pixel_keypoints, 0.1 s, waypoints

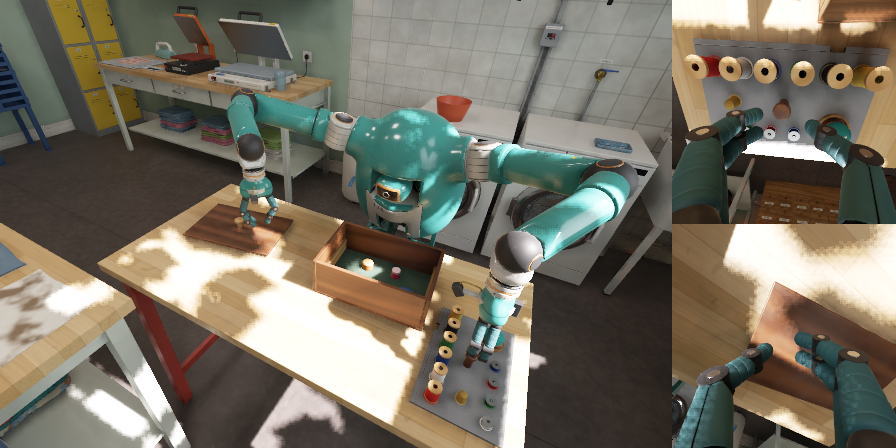R -230 -12 1008, -3 81 59, -98 9 -17, 23, tips 0 -21 146, 12 20 147, -12 20 147. L 298 246 695, -7 85 53, 46 -44 77, 46, tips 0 32 145, 12 -31 147, -12 -31 146. Base. Camera 679, 3 -81 -58

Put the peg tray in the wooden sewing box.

R419441500430491499419493500t500500500i500500500m500500500 L656620508639666503635696510t500500500i500500500m500500500 B500500500
